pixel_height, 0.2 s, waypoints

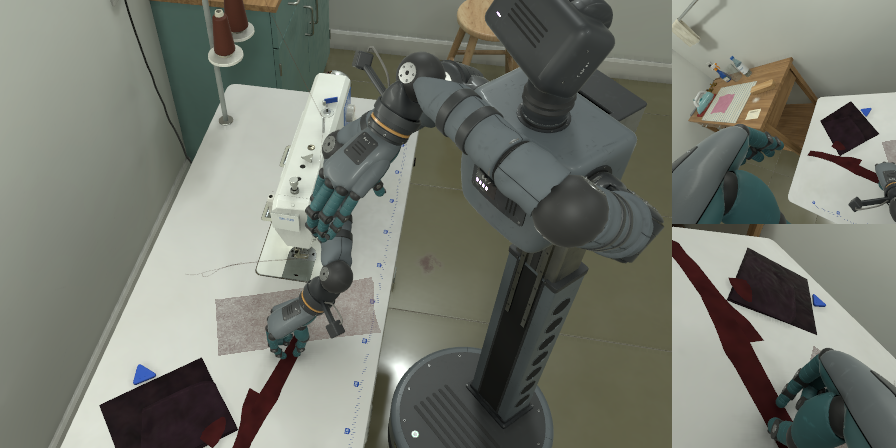R -111 1249 718, 1 100 -9, -99 0 -17, 4, tips 14 33 125, 15 60 126, 6 44 75, -10 40 66, -22 39 60. L 6 752 672, 0 100 0, 83 0 56, 96, tips 15 12 123, 21 -106 124, 4 -106 125, -13 -107 122, -28 -104 102. Camera 1264, -1 76 65, 100 1 0

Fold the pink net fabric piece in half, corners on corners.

R288352014500500500499t501500500i499500500m500499500r500499500l500500500 L346206511
